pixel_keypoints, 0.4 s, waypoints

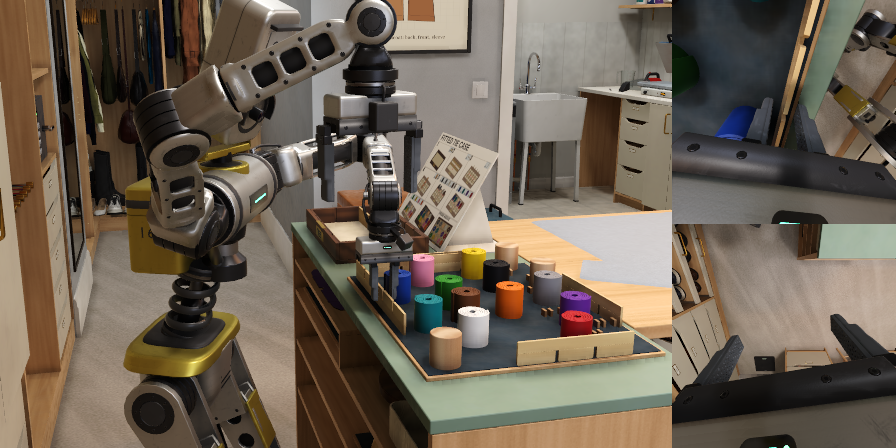R 44 -48 1051, 1 97 25, 90 -11 42, 110. L 100 145 1693, 1 97 24, -98 6 -21, 28. Base. Camera 602, -1 -97 -24

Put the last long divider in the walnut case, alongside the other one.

R533305500 L547523501541606503551606499 B500500500
